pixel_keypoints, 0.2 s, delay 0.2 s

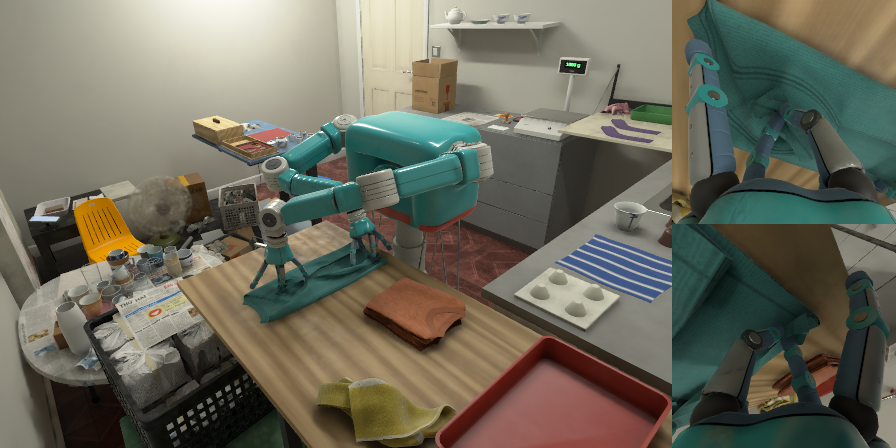R 114 104 1366, 35 93 8, 51 -12 -85, 0, tips 0 -9 126, 76 0 122, 0 4 127, -76 0 121. L -160 167 1253, 2 90 44, -32 -41 86, 0, tips 0 4 125, 83 0 119, 0 -7 124, -75 0 122. Base. Camera 760, -7 -88 -46

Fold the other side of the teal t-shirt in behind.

R522495503533547501536546501t500533474i500500500m500456458r500500500 L440530506442579509443585510t500468474i502500499m500540462r500500499 B500500500
